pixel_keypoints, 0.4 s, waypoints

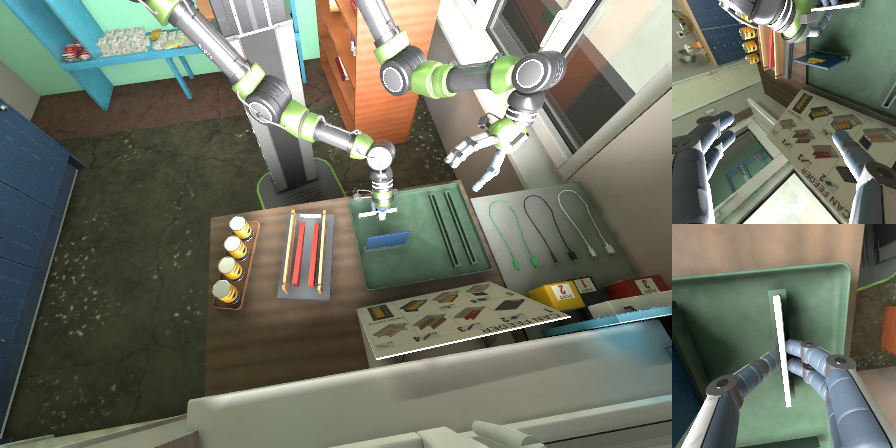R 141 -43 1014, 2 38 92, -15 -91 38, 3, tips 0 -11 146, 12 9 148, -12 10 147. L 309 -121 711, -65 69 31, 70 39 59, 109, tips 0 64 146, 12 -62 147, -12 -62 147. Base. Camera 1734, -4 -44 -90

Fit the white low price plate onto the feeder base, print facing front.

R545449475540477479540472476t500514493i500491495m500489495 L670363500641443503615401497t500500500i500500500m500500500 B500500500
